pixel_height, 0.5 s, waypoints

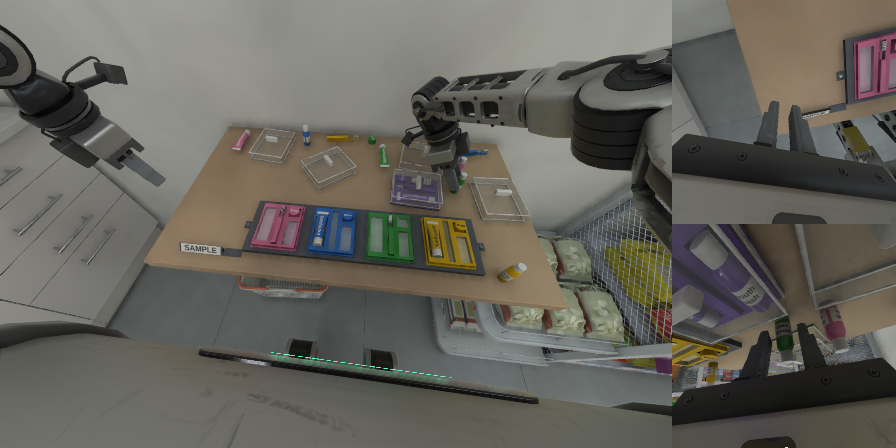R 298 404 399, 52 82 -25, 43 0 90, 34. L -337 293 300, 9 99 15, 85 0 -53, 14. Base. Head 7 56. Camera 429, 0 83 55, 100 0 0

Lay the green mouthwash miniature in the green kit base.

R455178028500500500484 B500500500
